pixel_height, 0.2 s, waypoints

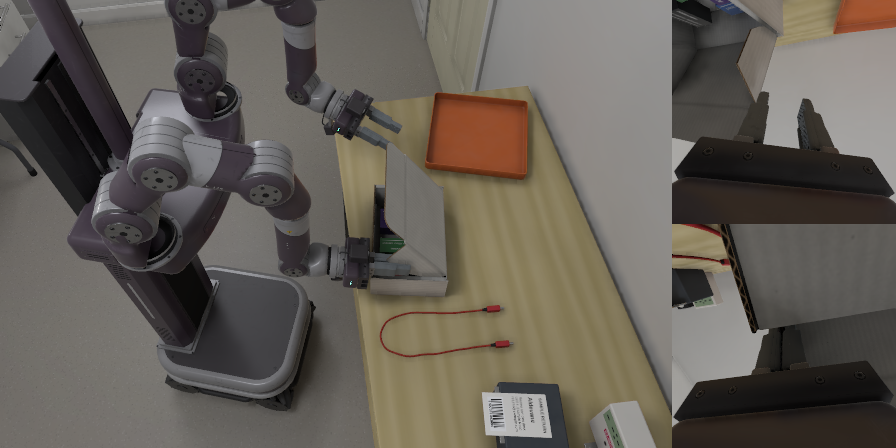R 90 1004 575, 99 12 -5, 5 1 100, 6. L 77 925 863, 86 32 -40, 48 -20 86, 38. Base. Camera 1115, -4 83 56, 100 5 0

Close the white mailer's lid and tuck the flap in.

R403265111500500500498 L399125223511515506510 B500500500
